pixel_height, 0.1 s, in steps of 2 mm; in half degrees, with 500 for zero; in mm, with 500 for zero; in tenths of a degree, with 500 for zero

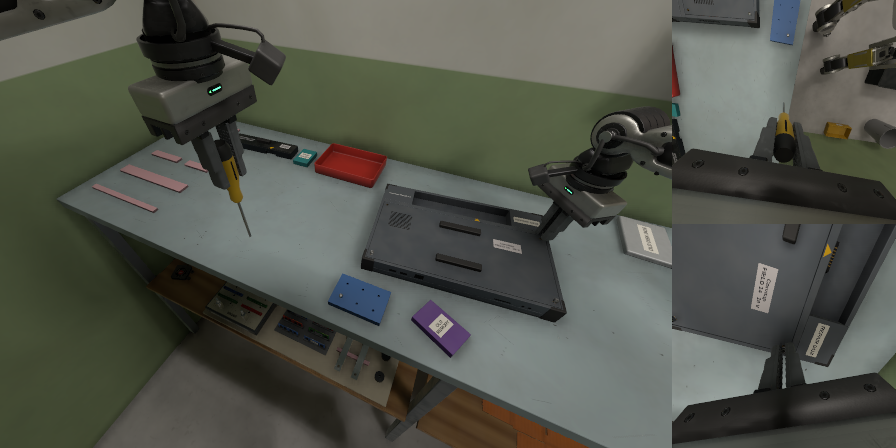R 410 402 362, 0 100 0, -18 0 98, 6. L -139 214 296, 2 100 0, -47 1 -88, 21. Base. Camera 1309, 0 72 69, 100 0 0

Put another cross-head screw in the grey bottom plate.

R544233450500500500494 L228171547500500500479 B500500500
